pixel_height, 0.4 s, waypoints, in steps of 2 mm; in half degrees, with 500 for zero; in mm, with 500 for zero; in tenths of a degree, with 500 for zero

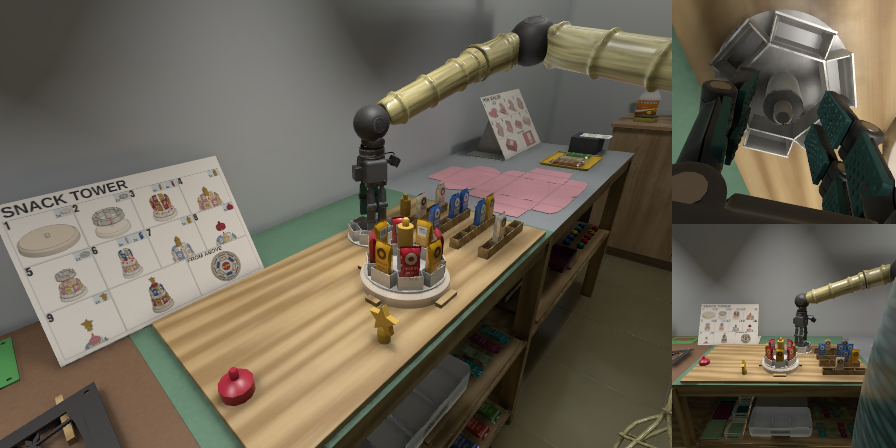R 78 379 882, 0 100 0, 23 0 -97, 50. Base. Camera 1246, -2 42 91, 100 5 0

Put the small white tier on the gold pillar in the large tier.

R372217425500500500500 B500500500
